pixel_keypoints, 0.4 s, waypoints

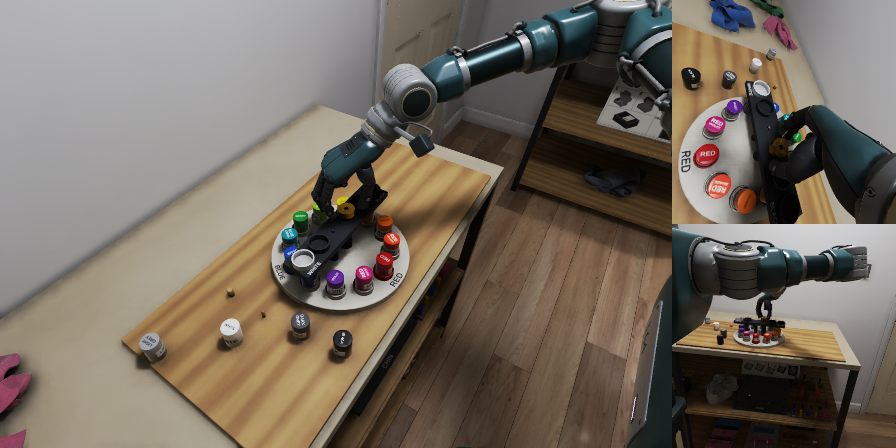R 19 -32 714, 2 70 71, -96 20 -17, 42, tips 15 18 124, 24 75 126, 7 75 125, -10 40 66, -22 39 60. Base. Camera 609, -1 -71 -71

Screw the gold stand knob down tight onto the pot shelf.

R509390500517460515500487485t500500500i500500500m500499500r500501499l500500500 B499499500
